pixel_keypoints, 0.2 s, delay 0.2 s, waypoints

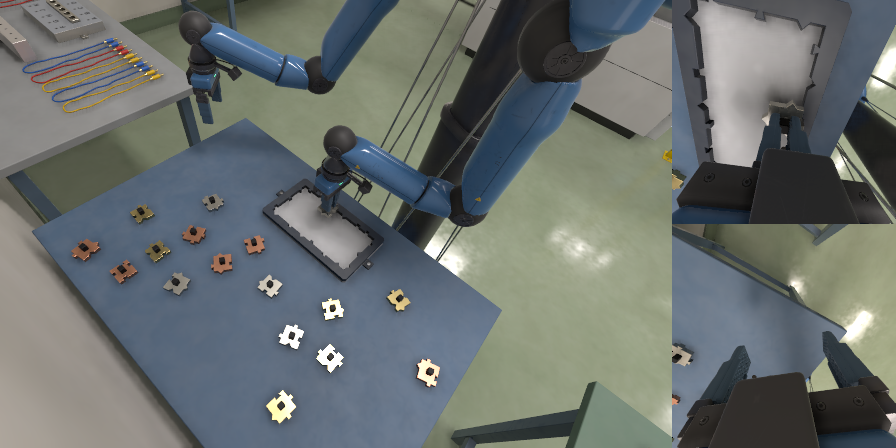R -363 -340 996, -12 57 81, 4 -82 58, 94. L -19 -56 943, -13 57 81, 66 -57 50, 13. Base. Camera 791, 12 -57 -81

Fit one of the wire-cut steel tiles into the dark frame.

R368269500 L497427504494467500490473507 B500500500
